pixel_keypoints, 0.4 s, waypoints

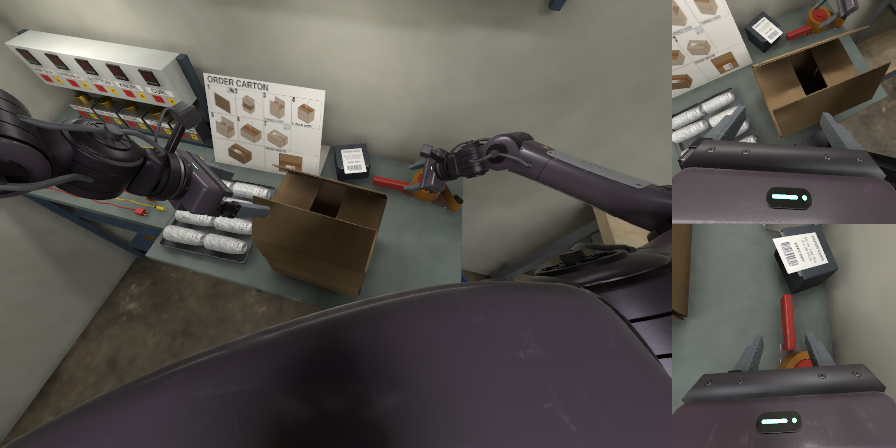R 234 -144 753, -41 2 91, 25 -96 13, 60. L -173 -59 451, 42 5 91, 70 62 -35, 108. Base. Head -17 60. Camera 715, 0 -50 -87

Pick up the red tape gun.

R599399614571443572573417604 L344431500428482500390423500
